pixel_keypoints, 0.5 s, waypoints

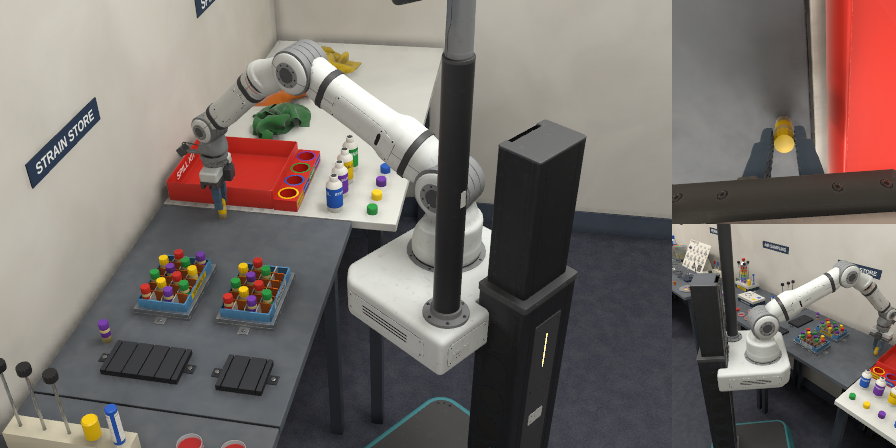R -300 -57 2106, 4 82 58, 23 -57 79, 22. Base. Camera 1190, -4 -82 -57

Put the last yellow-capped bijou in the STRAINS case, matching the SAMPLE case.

R379404498382468499386458496 B500500500
